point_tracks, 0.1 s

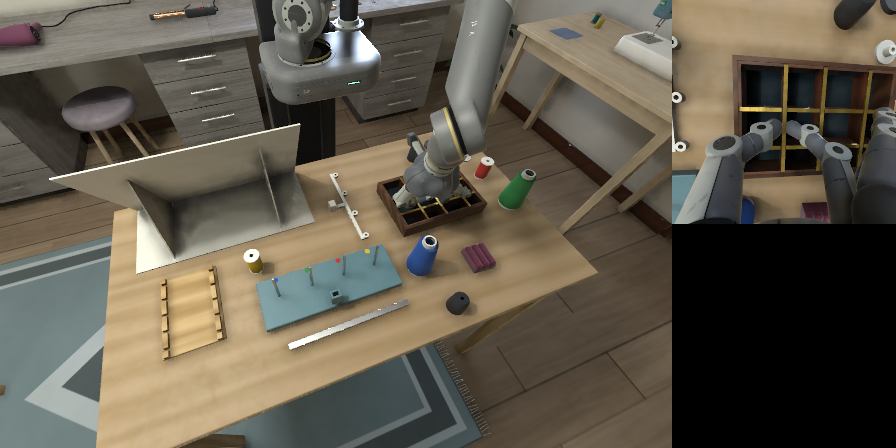R 201 -60 752, 1 32 95, 94 -33 10, 2, tips 0 -14 175, 30 117 163, 0 12 178, -30 122 160. Camera 1418, 0 -58 -81
0: (429.4, 176.3, 0.639)
1: (411.5, 200.3, 0.751)
2: (419.6, 197.5, 0.753)
3: (0.000, -0.014, 0.175)
4: (0.030, 0.117, 0.163)
5: (0.000, 0.012, 0.178)
6: (-0.030, 0.122, 0.160)

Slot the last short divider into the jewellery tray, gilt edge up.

0: (429.4, 176.4, 0.639)
1: (410.4, 200.8, 0.751)
2: (420.7, 197.2, 0.754)
3: (0.000, -0.018, 0.175)
4: (0.030, 0.118, 0.163)
5: (0.000, 0.015, 0.178)
6: (-0.030, 0.121, 0.161)
